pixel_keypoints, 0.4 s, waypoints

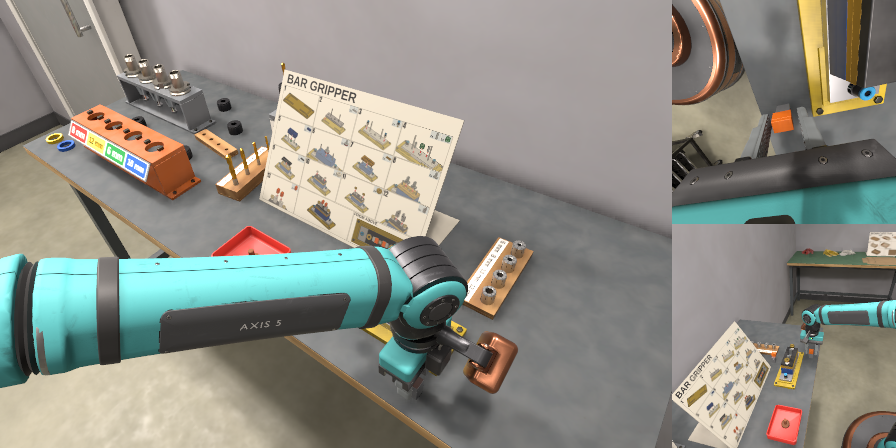R 115 230 662, 8 73 68, 63 -57 53, 37. Camera 666, -9 -73 -68

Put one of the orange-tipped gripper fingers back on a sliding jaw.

R578663506565752506586710506
